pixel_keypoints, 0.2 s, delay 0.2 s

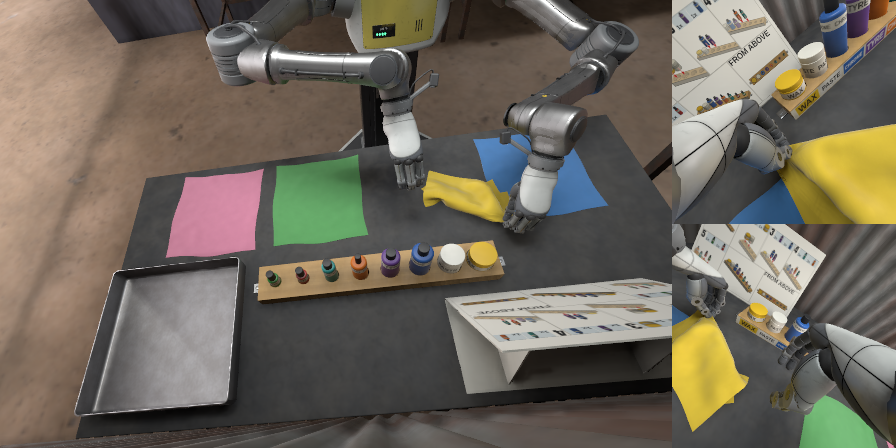R 180 -123 781, 22 49 84, 7 86 -51, 44, tips 14 21 134, 25 81 135, 6 81 135, -12 81 131. L 415 -15 792, 5 41 91, 17 -90 39, 0, tips 19 -53 130, 18 -65 135, 5 -59 132, -11 -58 131. Base. Camera 759, -12 -49 -86

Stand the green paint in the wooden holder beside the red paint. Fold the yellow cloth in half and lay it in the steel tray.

R573368500572404502576439498t500500500i500500500m500500500r500500500 L694456502670487502670498502t503475485i503524490m501504498r500500500
